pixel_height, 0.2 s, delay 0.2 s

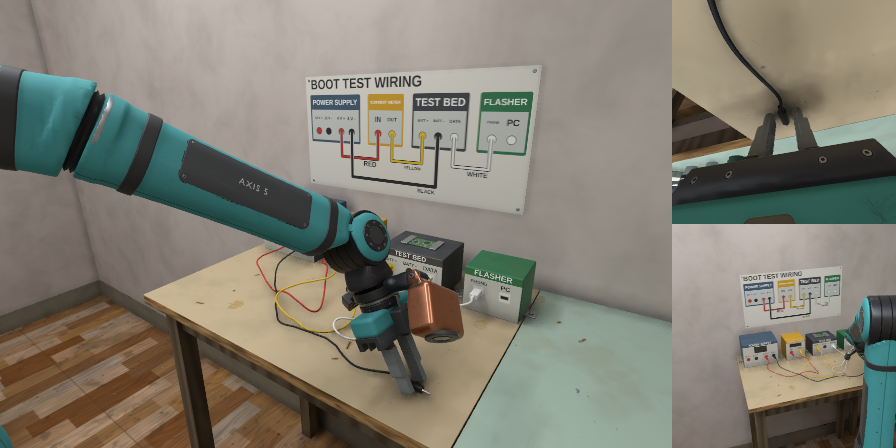R 102 423 498, 35 88 -32, 67 0 74, 26. Camera 439, -1 33 95, 100 3 0

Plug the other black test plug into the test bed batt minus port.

R410378016500500500474
